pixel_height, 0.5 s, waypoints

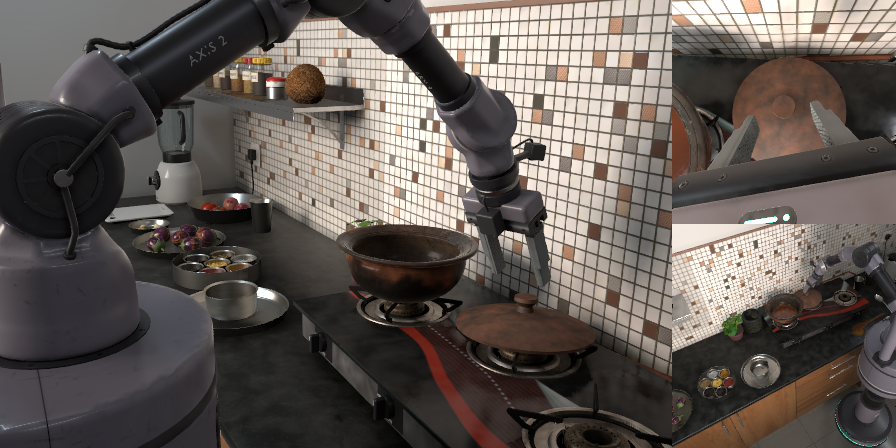R 286 338 981, 34 90 27, 66 -2 -75, 70. Camera 559, 0 26 97, 100 0 0

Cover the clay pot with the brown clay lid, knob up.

R526297168500500499500
